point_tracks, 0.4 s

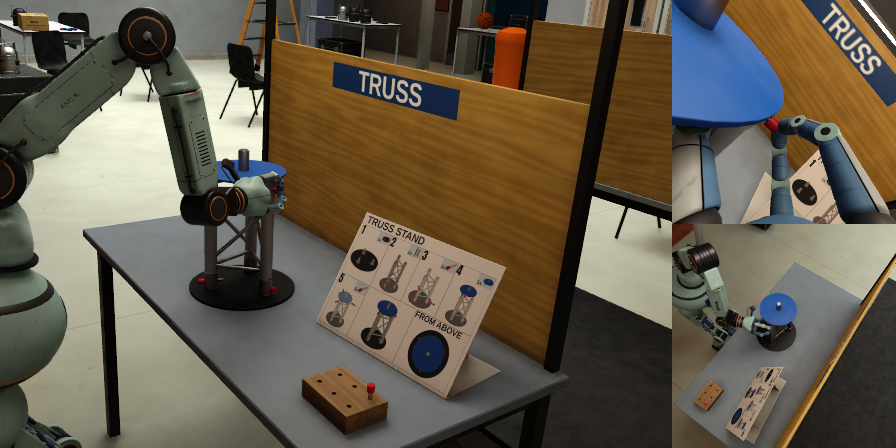R -128 -79 1638, 54 -18 82, 83 -4 -56, 36, tips 0 -67 149, 3 -1 141, -7 -3 143. Base. Camera 1484, 6 -94 -33
0: (245.9, 196.8, 1.540)
1: (270.1, 189.6, 1.654)
2: (289.0, 188.0, 1.623)
3: (0.000, -0.067, 0.149)
4: (0.003, -0.001, 0.141)
5: (-0.007, -0.003, 0.143)
base: (0.000, 0.000, 0.000)

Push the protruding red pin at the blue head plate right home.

0: (242.7, 195.8, 1.545)
1: (264.9, 189.5, 1.663)
2: (287.9, 186.5, 1.625)
3: (0.000, -0.043, 0.151)
4: (-0.020, -0.016, 0.115)
5: (0.023, -0.016, 0.112)
